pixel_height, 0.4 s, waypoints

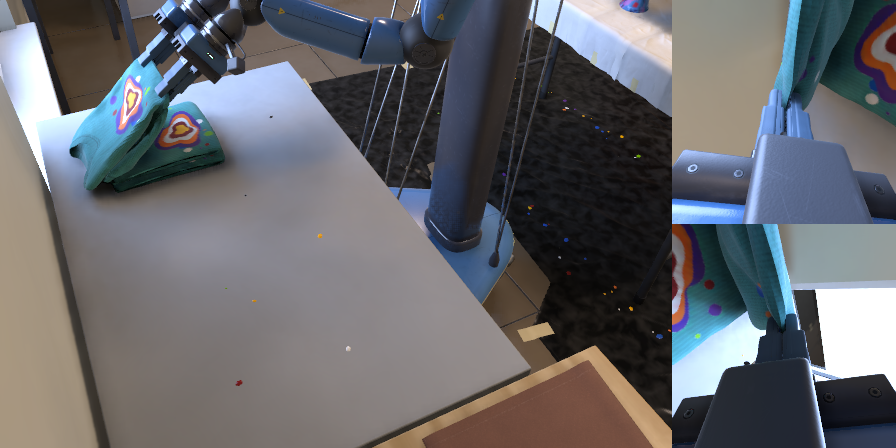R -374 670 1123, -73 56 -39, -53 -83 -20, 5. L -313 659 1001, -72 57 -39, 54 82 20, 6. Base. Camera 832, 0 71 71, 100 0 0

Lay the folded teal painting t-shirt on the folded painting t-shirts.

R177075116501498510495 L199109119501498511499 B500500500
